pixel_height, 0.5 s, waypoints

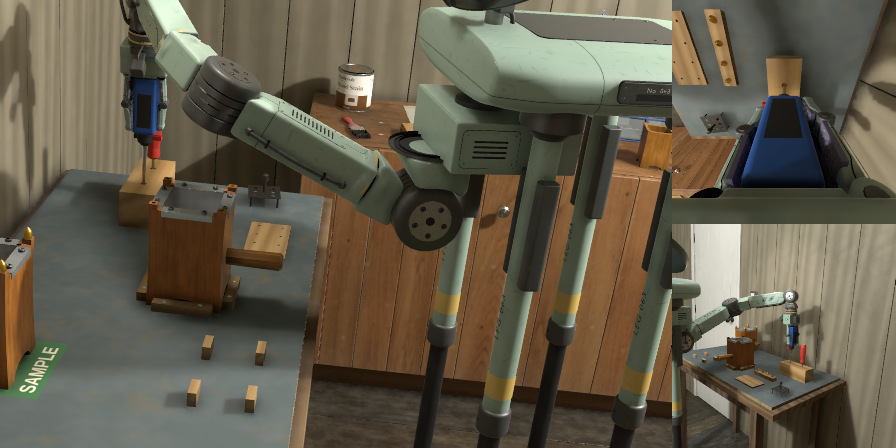R -293 601 1818, 0 99 11, -100 0 4, 41. Base. Camera 816, 4 39 92, 99 -10 0

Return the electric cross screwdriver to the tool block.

R145143165500500500487 B500500500
